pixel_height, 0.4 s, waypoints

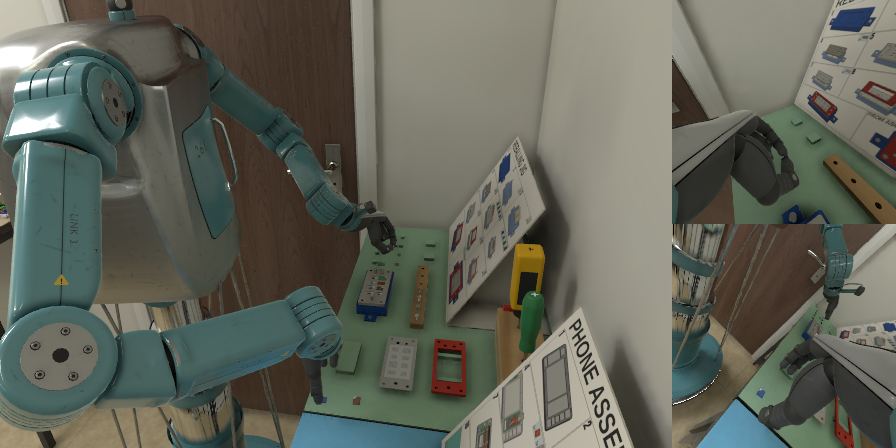R -54 574 594, 0 100 0, 15 0 99, 64, tips 15 7 124, 21 86 125, 4 86 125. L 103 577 1004, 52 84 -17, -34 1 -94, 1, tips 18 -34 106, 19 -57 108, 7 -43 65. Base. Camera 624, -3 45 89, 100 6 0

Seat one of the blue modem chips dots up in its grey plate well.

R322376051t500499500i500500500m500499500 L384270047512487540499t500497499i501504498m500500500
